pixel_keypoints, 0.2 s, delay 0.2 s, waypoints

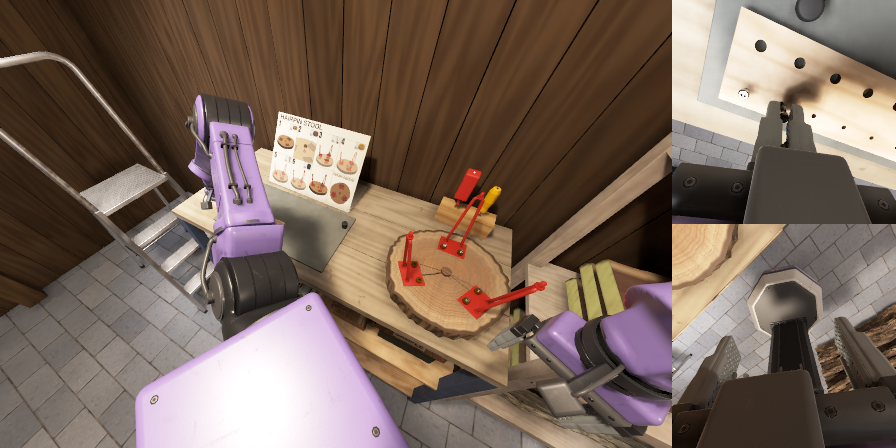R 283 219 323, 0 66 75, 53 64 -56, 94. L -388 -46 845, 2 60 80, 96 21 -18, 9. Base. Head 58 49. Camera 664, 0 -66 -75

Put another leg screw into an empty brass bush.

R769700499 L387440465403477469400475469 B500500501
